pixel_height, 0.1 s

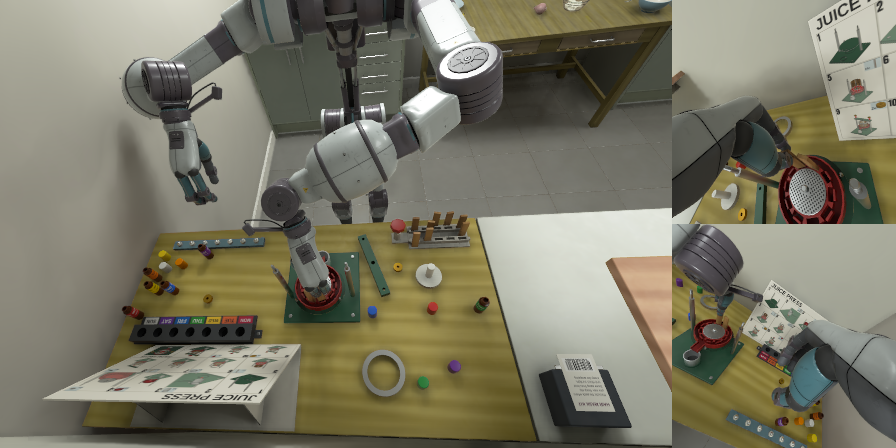R -395 552 513, 0 100 -1, -2 -1 -100, 41, tips 21 27 153, 34 89 154, 9 88 155. L -140 719 294, 2 100 -3, -46 4 89, 0, tips 22 -46 153, 26 -68 156, 9 -56 79. Base. Camera 899, -10 82 56, 99 13 0

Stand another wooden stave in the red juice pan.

R209186347500500500499t500500500i500500500m500500500 L316287179500500500501t504485495i502518494m500500500 B500500500
